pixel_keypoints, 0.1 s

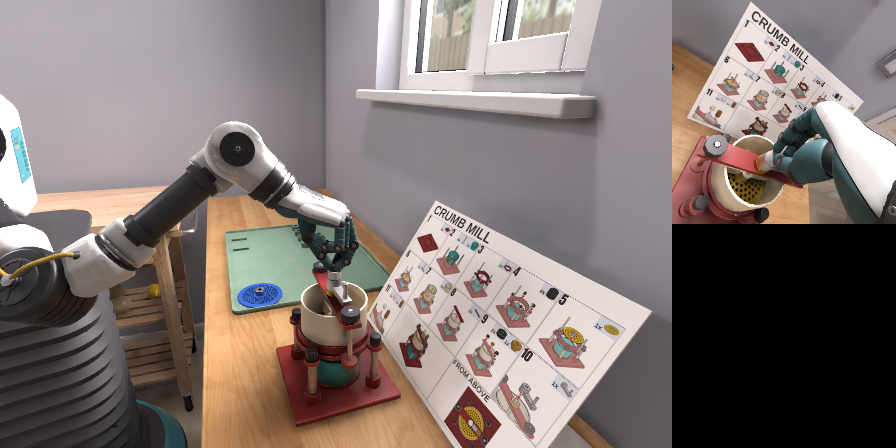R -8 59 572, 15 92 35, 98 -19 8, 0, tips 14 41 124, 21 56 125, 3 55 125, -9 33 68, -20 34 60. Base. Camera 490, 1 -93 -36

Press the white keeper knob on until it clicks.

R486450500487559500502556502t504495502i500499501m501500502r500500499l501500500 B500500500
